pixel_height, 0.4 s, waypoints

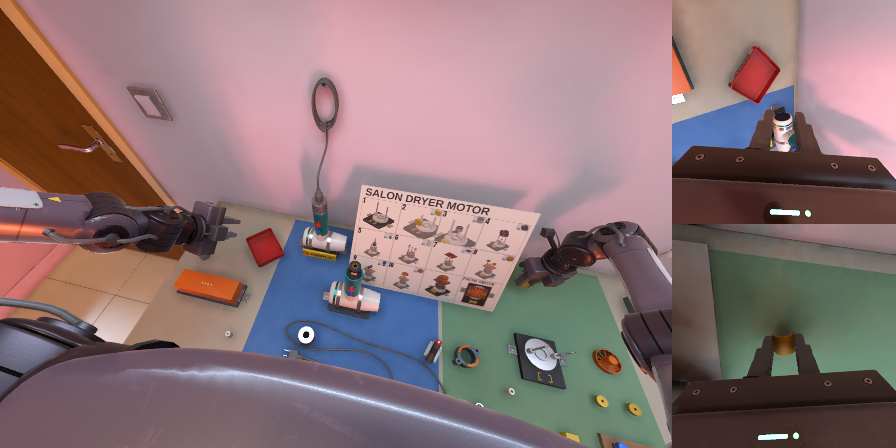R 575 719 303, 2 100 3, 100 -1 -2, 26. L -266 528 370, 24 79 57, 30 -62 73, 25. Base. Camera 755, 0 81 59, 100 0 0

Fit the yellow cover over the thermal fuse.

R538281090535505493494 L232227227500500500500 B500500500
